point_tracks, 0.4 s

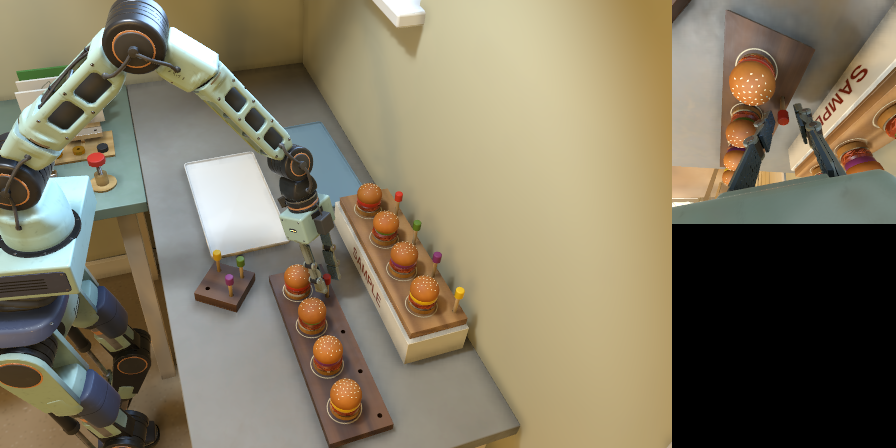R -20 112 1281, 24 83 51, 58 -54 61, 36. Base. Camera 1044, 4 -73 -69
0: (311.0, 229.6, 1.220)
1: (317.6, 284.0, 1.264)
2: (333.2, 268.1, 1.298)
base: (0.000, 0.000, 0.000)

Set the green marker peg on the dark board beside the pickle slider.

0: (309.4, 217.1, 1.197)
1: (316.2, 272.9, 1.241)
2: (332.1, 257.0, 1.276)
